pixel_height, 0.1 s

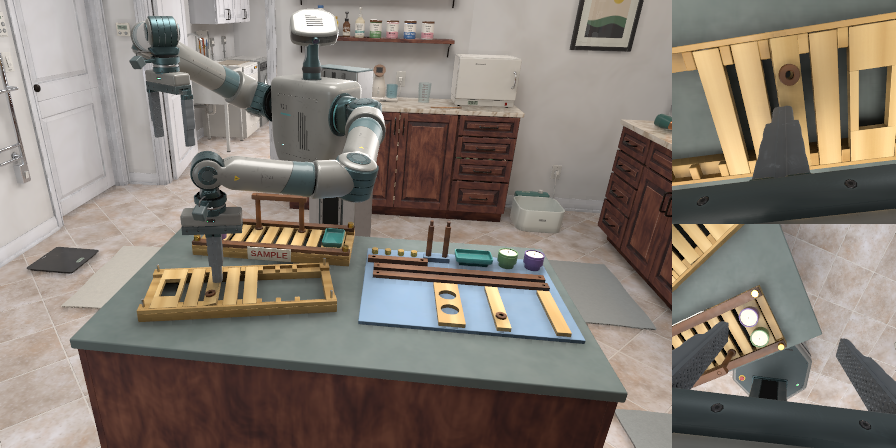R -421 318 1269, 0 100 0, -78 0 63, 128. L -265 578 994, 0 100 0, -99 0 -12, 0. Base. Camera 636, 1 40 91, 100 -2 0

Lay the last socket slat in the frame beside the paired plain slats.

R173136318500500500500 L217277052 B500500500
